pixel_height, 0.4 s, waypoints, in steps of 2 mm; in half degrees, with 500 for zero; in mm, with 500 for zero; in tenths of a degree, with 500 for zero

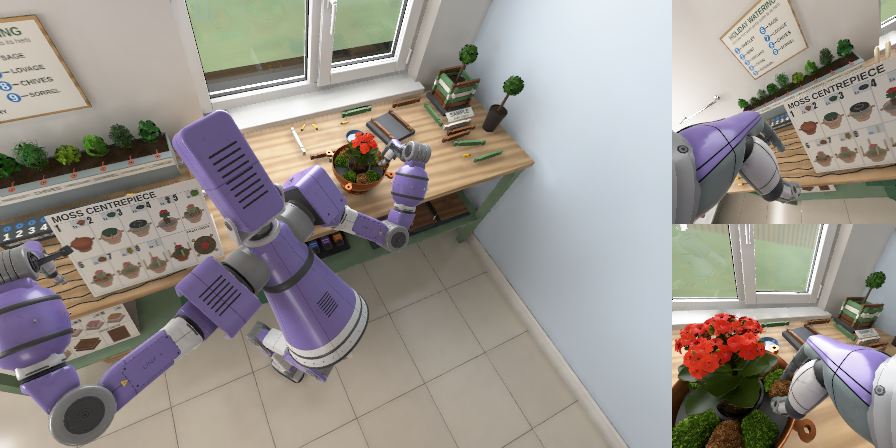R 267 981 928, -43 90 9, 20 0 98, 13, tips 16 26 124, 16 65 125, 7 44 64, -10 42 57. L -597 814 346, 0 100 -1, 71 0 -70, 33, tips 15 -14 124, 15 -80 125, 7 -44 74, -10 -40 66. Base. Camera 1947, 8 84 53, 100 -9 0

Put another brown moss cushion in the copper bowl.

R377162470500500500487t500506498i501494499m500500501r500500500 L054270566500500500501i500500500m500500499r500500499 B500500500
